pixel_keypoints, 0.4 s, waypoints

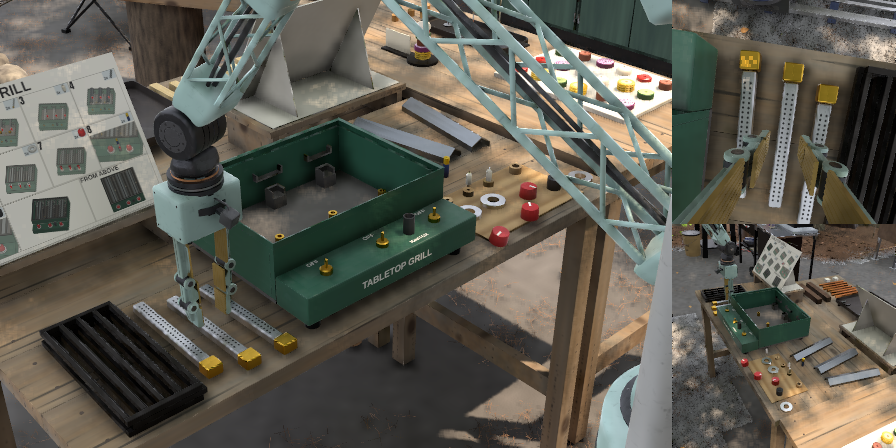R -219 139 1683, 2 86 51, -75 35 -56, 44. Base. Camera 1043, -2 -86 -51

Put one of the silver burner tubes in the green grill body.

R368560513
